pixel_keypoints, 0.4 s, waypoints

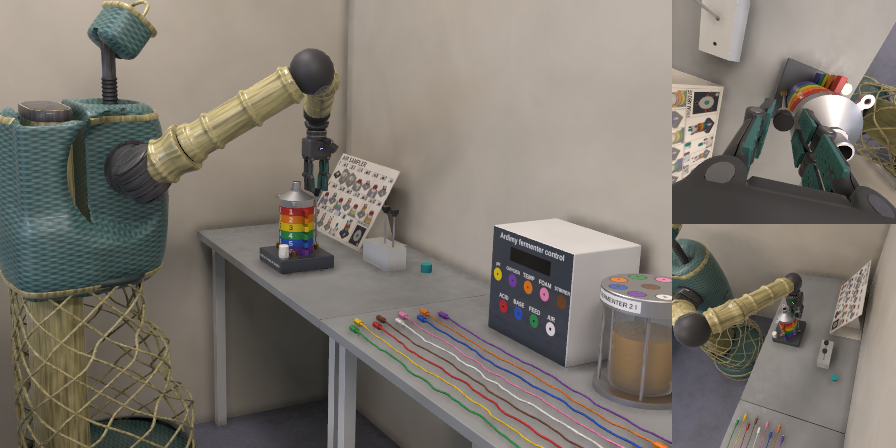R -62 -122 2791, -1 97 24, -87 10 -49, 34. Base. Camera 780, 2 -97 -23

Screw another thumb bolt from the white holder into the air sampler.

R485369497493424499476427495 B500500500
